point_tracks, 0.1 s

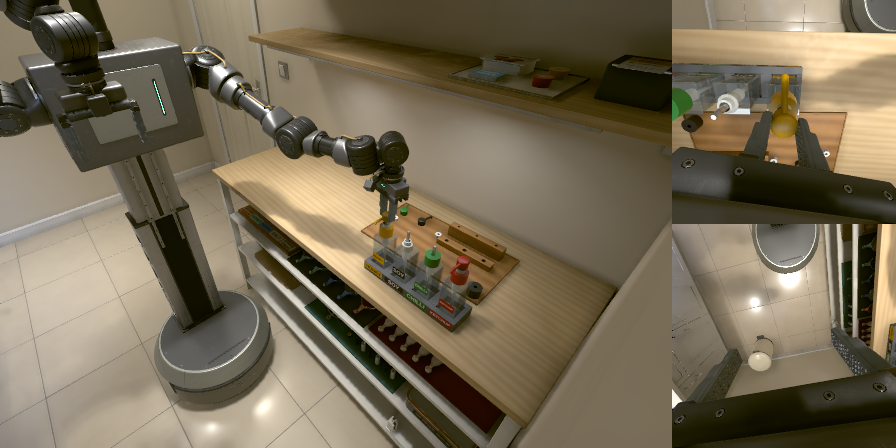R -474 -167 738, 2 79 61, 75 -42 51, 110. L 151 -29 1012, 2 79 61, -49 -52 70, 29. Base. Camera 819, -2 -79 -61
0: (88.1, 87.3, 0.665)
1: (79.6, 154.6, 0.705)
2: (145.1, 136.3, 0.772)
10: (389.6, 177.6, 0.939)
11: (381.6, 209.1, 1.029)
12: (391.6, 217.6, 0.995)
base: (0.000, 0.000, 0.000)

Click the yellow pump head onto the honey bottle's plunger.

0: (88.2, 87.4, 0.665)
1: (79.7, 154.7, 0.705)
2: (145.2, 136.4, 0.772)
10: (389.5, 179.3, 0.942)
11: (382.4, 211.3, 1.029)
12: (390.6, 218.2, 1.001)
